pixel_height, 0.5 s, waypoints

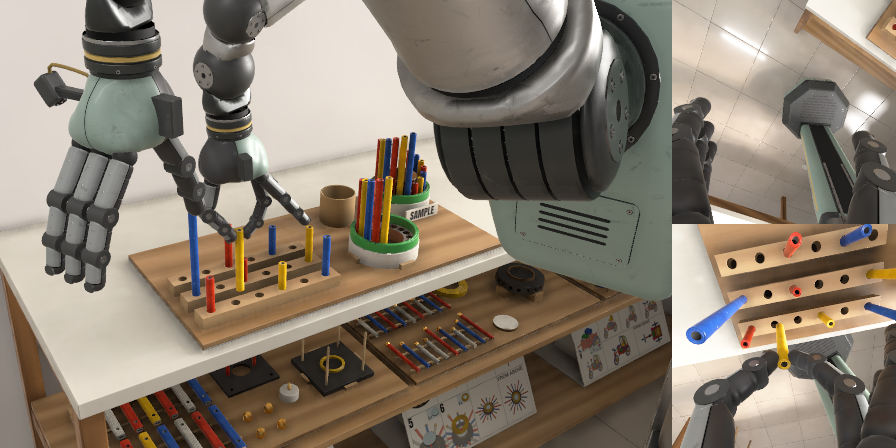R -115 482 901, 6 100 3, 88 -7 48, 6, tips 0 -13 145, 23 92 137, 0 11 146, -23 93 138. L -162 310 571, 0 100 0, 51 0 86, 126, tips 0 76 145, 23 -74 147, 0 -74 147, -23 -74 147. Base. Camera 633, 2 46 89, 100 -5 0

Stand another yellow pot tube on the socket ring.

R285166220500468500494t500509497i500487508m500487495r500492505 L139228323500500500500 B500500500
